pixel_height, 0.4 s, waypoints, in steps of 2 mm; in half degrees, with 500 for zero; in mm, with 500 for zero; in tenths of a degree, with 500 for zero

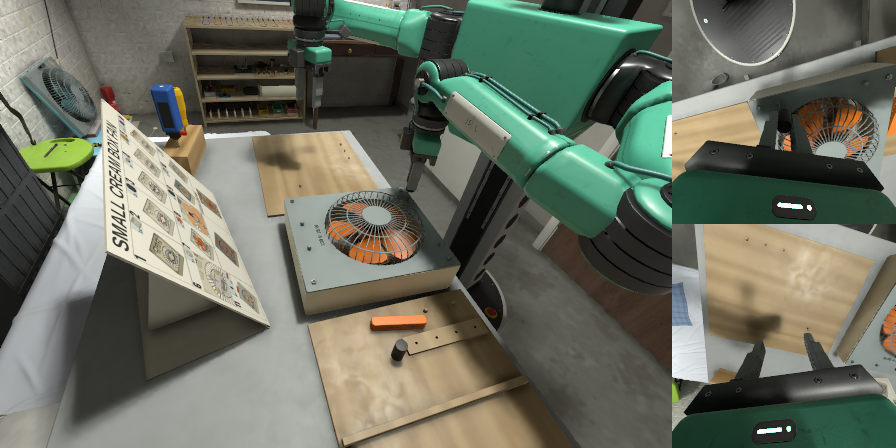R -48 286 795, 0 100 0, 65 0 -76, 58. L 198 366 569, 0 100 0, -16 0 -99, 18. Base. Camera 1302, 5 66 75, 100 -8 0

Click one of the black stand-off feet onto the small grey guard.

R307097508 L410185457501500500482 B500500500
